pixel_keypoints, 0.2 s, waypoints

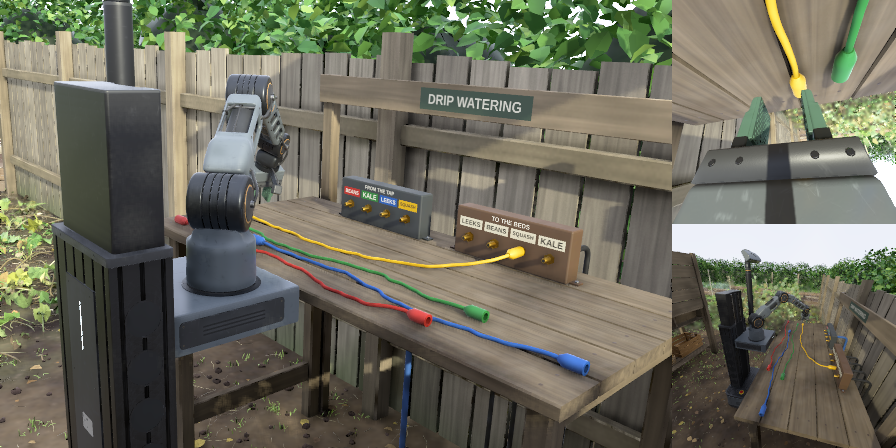R -226 -82 1894, -29 78 55, -80 12 -58, 41. Base. Camera 484, 4 -97 -25

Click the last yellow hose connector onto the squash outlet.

R425409511423457510405460509 B500500500
